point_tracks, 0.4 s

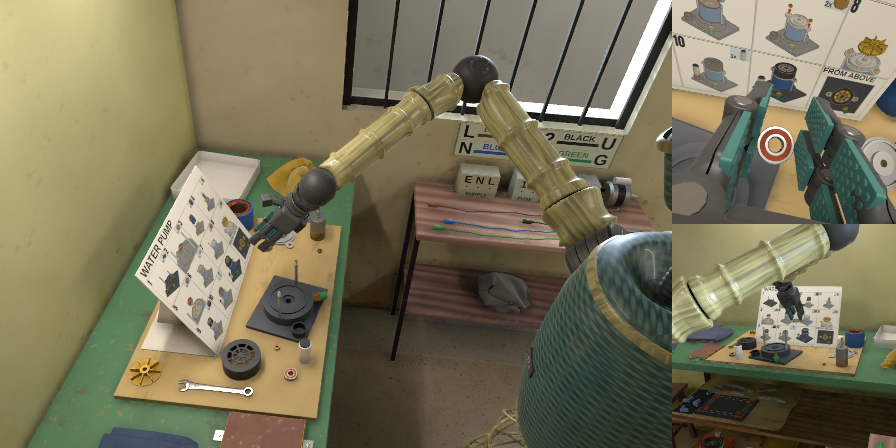R -188 33 1295, -63 50 59, 19 -63 75, 30. Base. Camera 1065, 5 -76 -65
0: (288.7, 211.7, 1.225)
1: (258.5, 242.4, 1.277)
2: (264.4, 229.7, 1.314)
base: (0.000, 0.000, 0.000)

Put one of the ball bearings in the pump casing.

0: (302.9, 235.1, 1.177)
1: (271.7, 265.8, 1.230)
2: (276.0, 253.9, 1.262)
base: (0.000, 0.000, 0.001)
